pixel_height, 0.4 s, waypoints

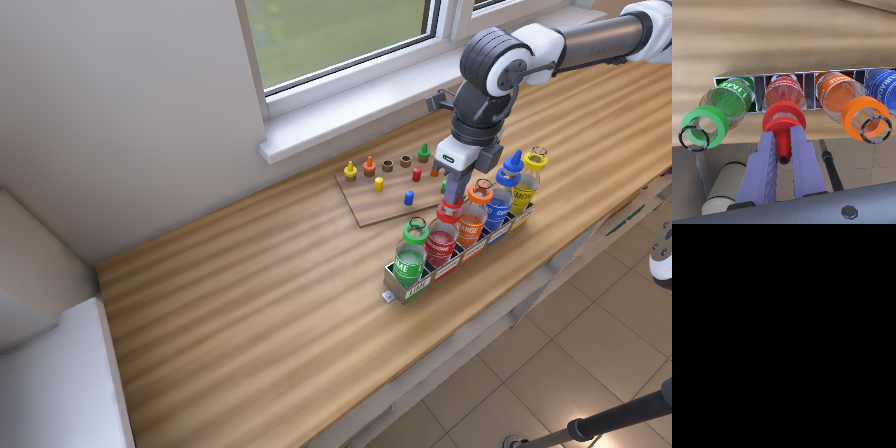R 188 425 427, 0 100 0, 73 1 69, 13. Base. Camera 661, -3 76 65, 100 4 0

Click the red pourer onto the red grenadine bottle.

R453192235500500500514 B500500500
